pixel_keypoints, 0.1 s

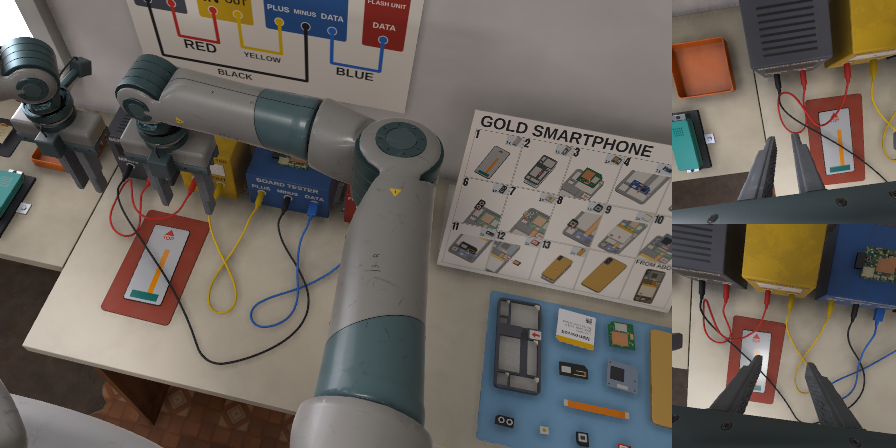R -247 -39 996, -2 53 85, 97 20 -10, 64. L -427 -74 1039, -2 53 85, 97 20 -10, 23. Base. Camera 985, 2 -53 -85

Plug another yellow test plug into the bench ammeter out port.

R337398500329458500376473500 L231368500267439500245432500 B500500500
